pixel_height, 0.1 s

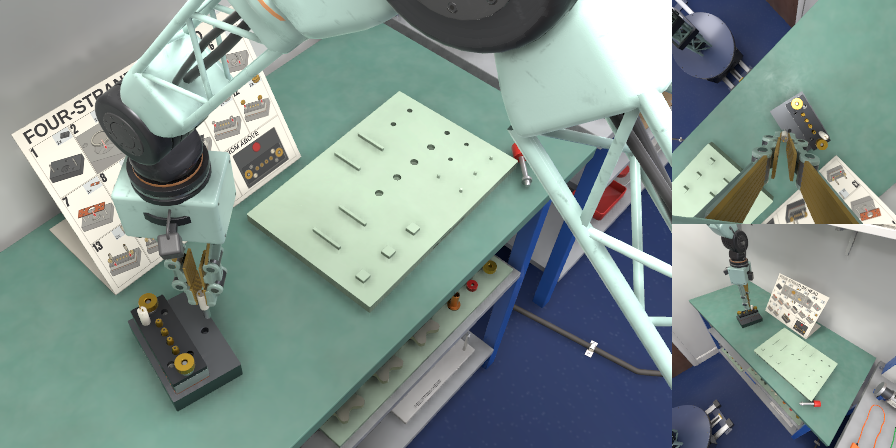R -179 870 562, 1 100 2, -99 0 11, 12. Camera 1041, 0 79 61, 100 0 0

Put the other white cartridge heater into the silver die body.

R184306169498500501488
